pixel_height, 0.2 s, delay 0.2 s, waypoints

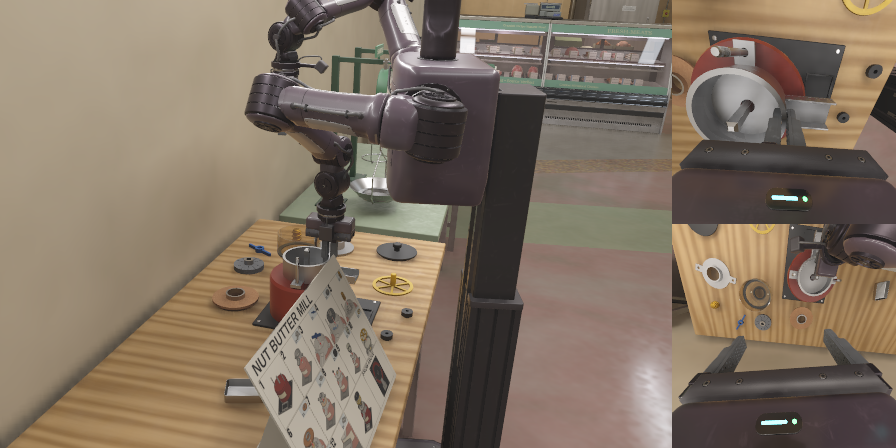R -113 323 1460, 0 100 0, -6 0 -100, 110. L 4 633 1328, -1 100 0, 97 1 -26, 6. Base. Camera 780, 1 37 93, 100 -3 0

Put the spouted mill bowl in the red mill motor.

R285124456500500500500 L328264143499499499524 B499500500
